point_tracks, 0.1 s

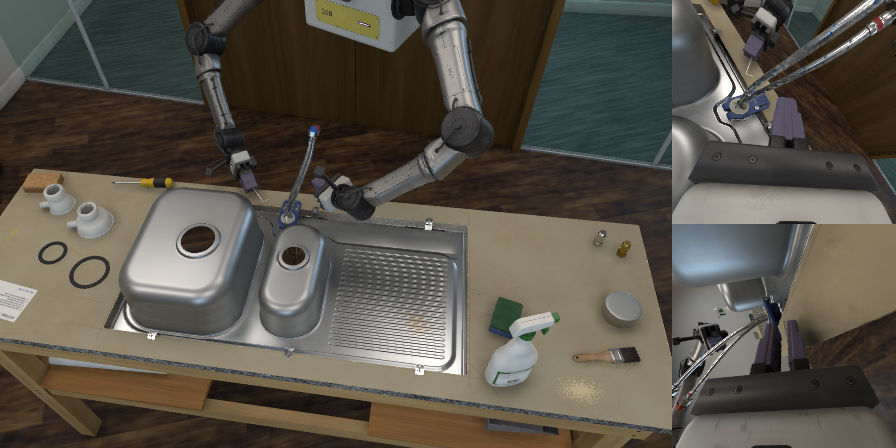R -270 -118 1723, 42 88 -21, -24 34 91, 12. L -49 -108 1532, -60 -32 73, 70 -65 29, 0. Base. Camera 1273, -3 -64 -77
0: (234.9, 153.2, 1.749)
1: (249.9, 183.6, 1.709)
2: (248.9, 187.7, 1.738)
10: (343.9, 196.7, 1.445)
11: (320.2, 182.2, 1.535)
12: (315.1, 186.7, 1.530)
base: (0.000, 0.000, 0.000)

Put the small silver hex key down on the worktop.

0: (231.8, 149.8, 1.755)
1: (246.7, 179.7, 1.713)
2: (245.6, 184.4, 1.746)
10: (343.8, 196.7, 1.445)
11: (320.2, 182.1, 1.536)
12: (315.0, 186.7, 1.530)
